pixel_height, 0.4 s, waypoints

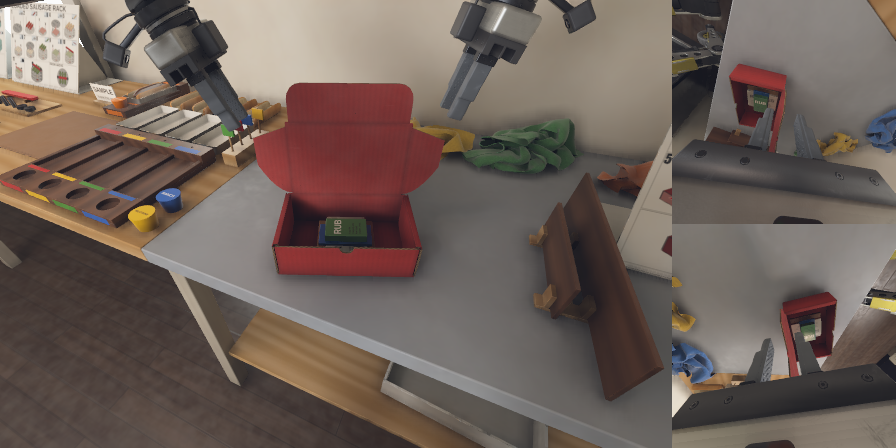R 170 155 441, -25 97 0, -2 -1 -100, 30. L -154 175 451, 42 91 -3, 3 2 100, 30. Base. Head 2 41. Camera 379, 0 66 76, 100 0 0

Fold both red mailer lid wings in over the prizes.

R436137175500500500500 L253145157500500500500
